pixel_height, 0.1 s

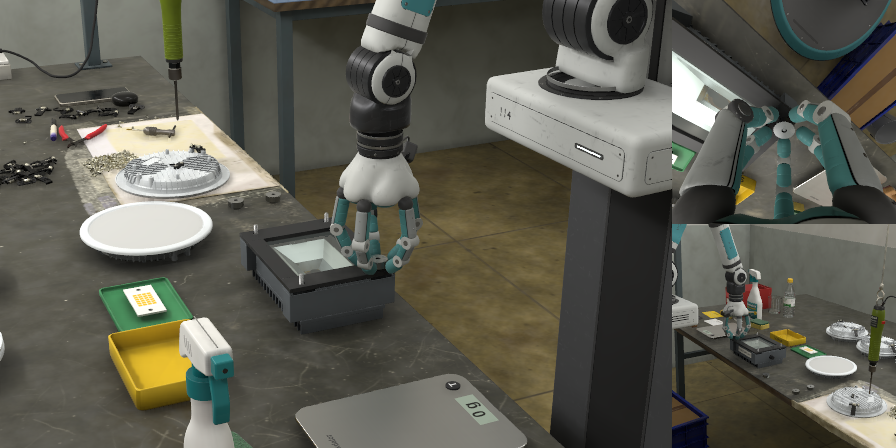R 55 627 1359, 0 100 0, 17 0 -99, 32, tips 0 -24 146, 23 -7 146, 14 19 146, -14 19 146, -23 -7 146. Camera 716, 0 39 92, 100 0 0

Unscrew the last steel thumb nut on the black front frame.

R377256088500552500501t500500500i500500500m501500500r500501500l499500500
